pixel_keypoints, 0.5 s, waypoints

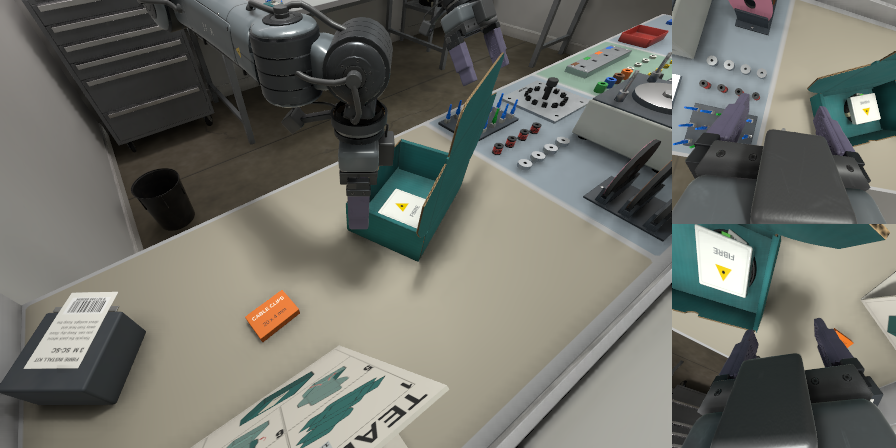R 37 -38 498, 6 66 75, -6 75 -66, 82. L 302 -313 639, 43 87 22, -79 48 -37, 94. Camera 496, -5 -66 -75

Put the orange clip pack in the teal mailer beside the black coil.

R439434371446496395464570394 L627178500
